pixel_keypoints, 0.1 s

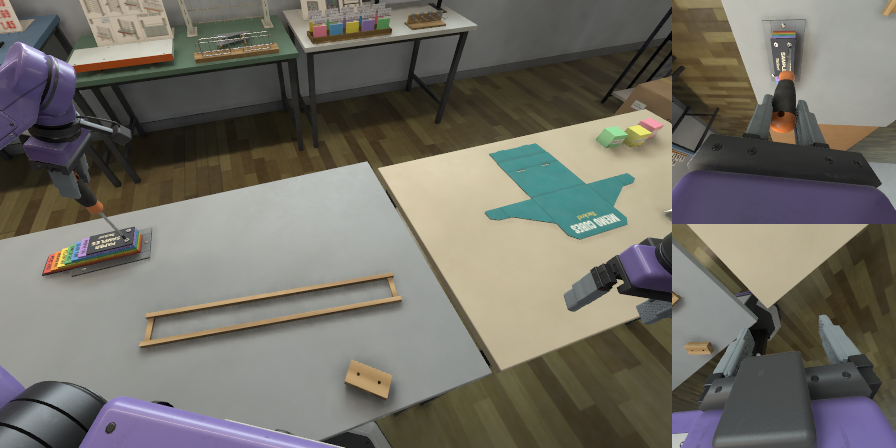R 416 124 449, 0 62 79, 98 15 -12, 94. L -498 -77 566, -37 60 70, 10 78 -62, 33. Base. Camera 1449, 0 -62 -79

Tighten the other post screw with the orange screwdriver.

R842561502 L225351523240442521240432483 B500500500
